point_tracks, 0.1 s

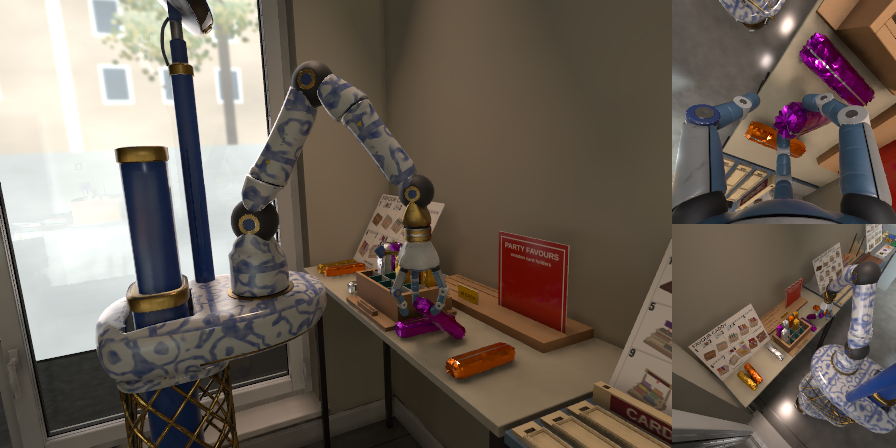R 184 180 886, 6 98 18, 88 -14 45, 54, tips 0 -39 147, 29 16 148, -29 16 148. Base. Camera 449, -5 -98 -18
0: (416.8, 251.7, 0.864)
1: (404.7, 308.3, 0.870)
2: (431.3, 300.5, 0.903)
3: (0.000, -0.039, 0.147)
4: (0.029, 0.016, 0.148)
5: (-0.029, 0.016, 0.148)
base: (0.000, 0.000, 0.000)

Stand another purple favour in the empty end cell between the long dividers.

0: (416.1, 226.0, 0.858)
1: (406.4, 282.3, 0.867)
2: (427.8, 277.0, 0.893)
4: (0.025, 0.014, 0.147)
5: (-0.025, 0.014, 0.147)
